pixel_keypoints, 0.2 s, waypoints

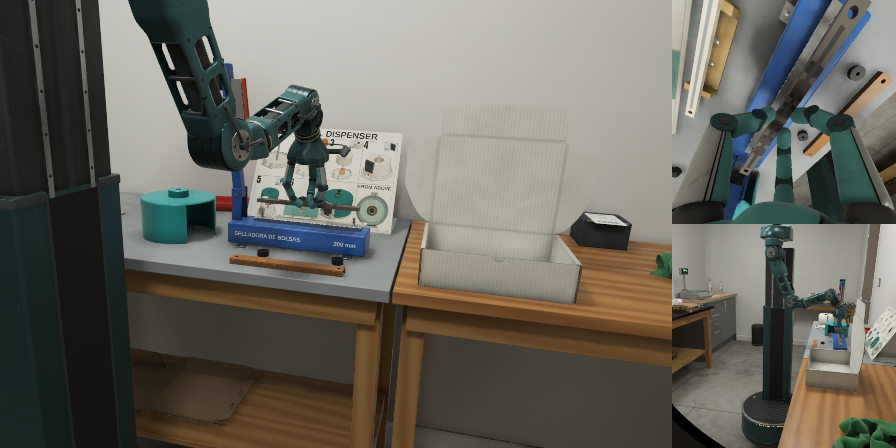R -69 -54 1179, -4 96 26, -22 25 -94, 21, tips 0 -20 152, 16 9 151, -15 9 152. Base. Camera 373, 4 -96 -26

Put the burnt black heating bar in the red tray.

R466384468468457474465462486t500504499i498499499m502499499 B500500500
